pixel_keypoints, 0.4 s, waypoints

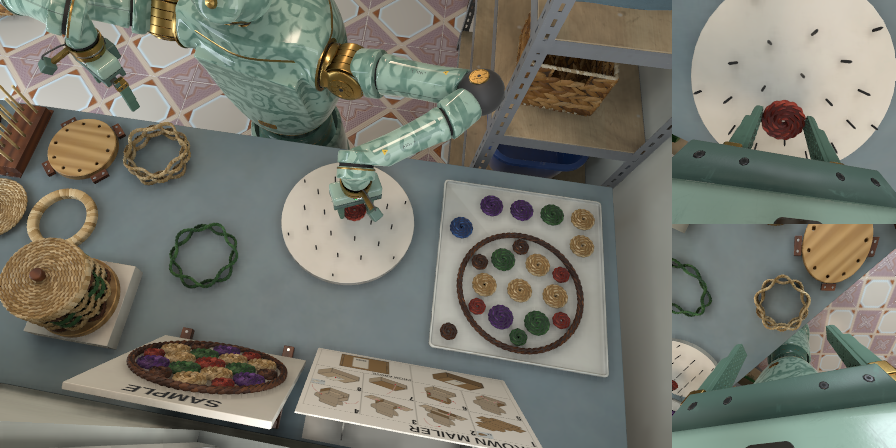R -486 -295 1074, 1 41 91, -75 -60 27, 110. L 45 -34 1172, 2 40 91, -97 25 -9, 56. Base. Camera 1140, -1 -40 -92

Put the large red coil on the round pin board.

R255241500 L512445508498485507525475507 B500500500
